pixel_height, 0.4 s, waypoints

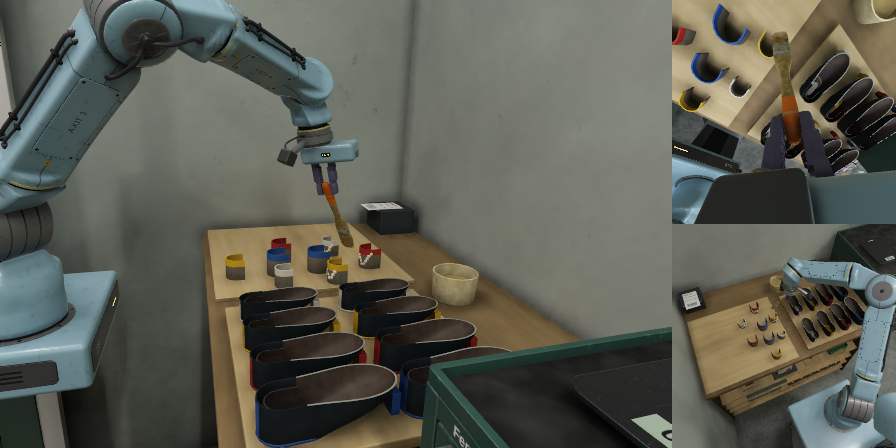R -19 183 881, 18 98 6, 93 -15 -34, 16. Camera 416, 1 28 96, 100 -3 0

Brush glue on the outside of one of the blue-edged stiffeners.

R297187229494465499484
